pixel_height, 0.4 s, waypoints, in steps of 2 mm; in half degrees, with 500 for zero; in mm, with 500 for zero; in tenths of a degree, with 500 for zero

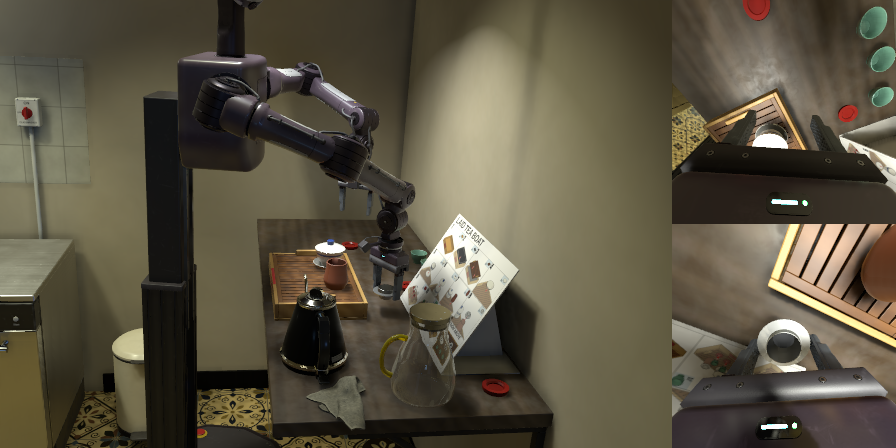R 180 725 1655, 1 100 0, -60 0 80, 71. L 94 588 1965, 0 100 0, 92 0 -38, 79. Base. Camera 1640, 2 31 95, 100 -6 0

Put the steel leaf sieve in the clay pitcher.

R354248509500500501492 L354208526 B500500500
